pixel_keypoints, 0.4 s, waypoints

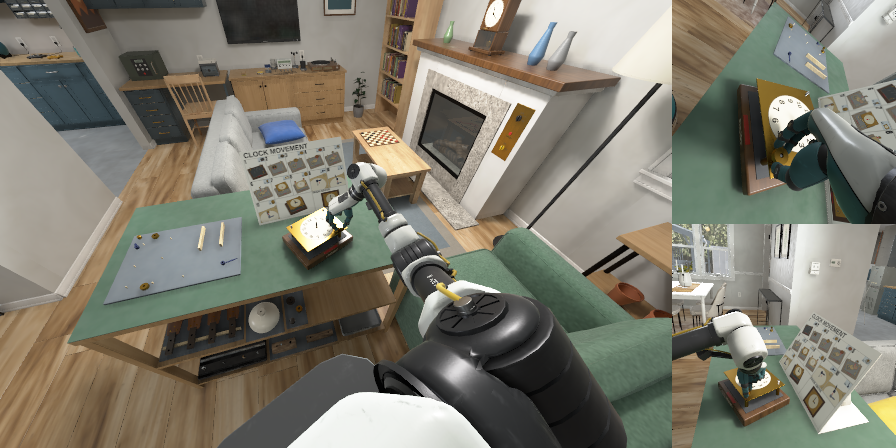R 14 5 826, 1 69 72, -100 6 -4, 17, tips 14 29 124, 24 61 126, 7 62 126, -10 40 64, -21 39 57. Base. Head -35 46. Camera 698, 0 -69 -72

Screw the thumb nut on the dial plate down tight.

R503463500505503493501498507t503512497i498493498m499491496r500500495l501501498
